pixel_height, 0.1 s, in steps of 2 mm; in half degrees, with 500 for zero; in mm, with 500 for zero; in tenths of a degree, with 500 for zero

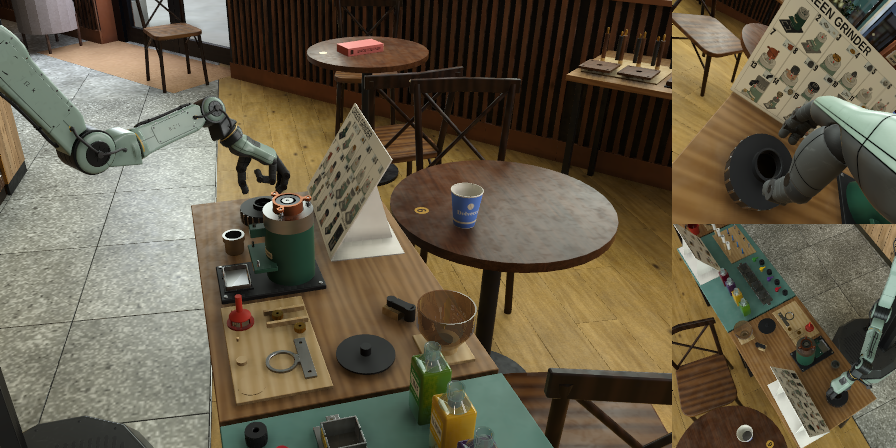R -212 785 1622, -1 100 -1, 99 1 12, 72, tips 20 11 148, 31 101 150, 8 101 150, -13 49 80. Base. Camera 1680, 0 49 87, 100 1 0

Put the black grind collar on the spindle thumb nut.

R261187446501500500501t500500500i500501500m500500500r500500500
